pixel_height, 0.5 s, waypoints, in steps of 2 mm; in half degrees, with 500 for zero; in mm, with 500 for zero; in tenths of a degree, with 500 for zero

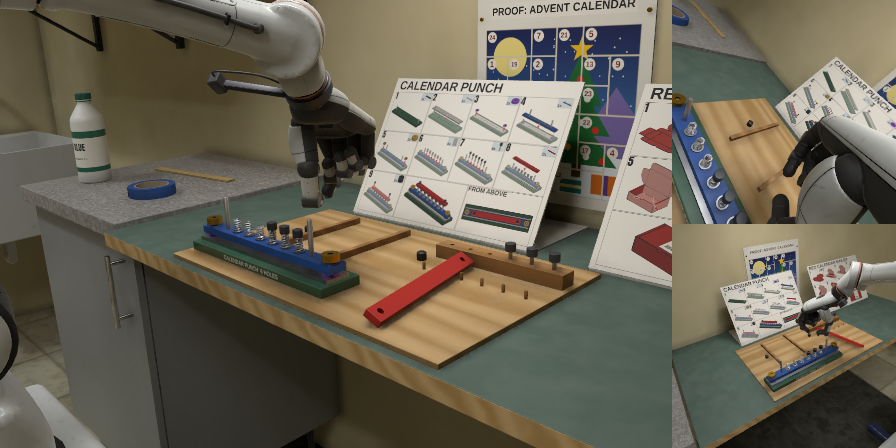R -30 253 988, 2 100 6, 33 -7 94, 14, tips 24 42 154, 25 92 157, 9 62 105, -14 57 93, -30 55 85. Base. Camera 1229, -1 28 96, 100 5 0

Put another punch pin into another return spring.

R447215478500500500500t500500501i500500500m500501499r500500499l500500500 B500500500
